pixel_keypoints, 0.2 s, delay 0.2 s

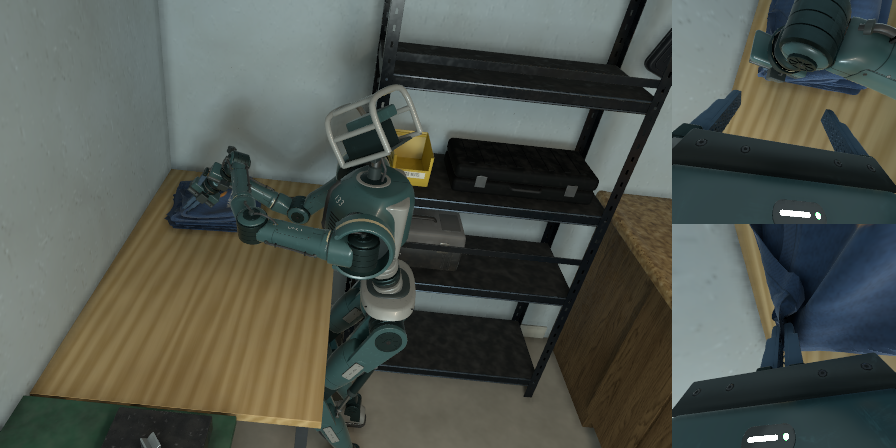R -554 -65 2043, -74 54 40, 67 59 45, 4. L -410 -122 1887, -50 36 79, 85 39 36, 110. Base. Camera 2025, 9 -83 -55

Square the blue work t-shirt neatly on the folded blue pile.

R372447500351472501353474499 L393424500399459501363433499 B500500500
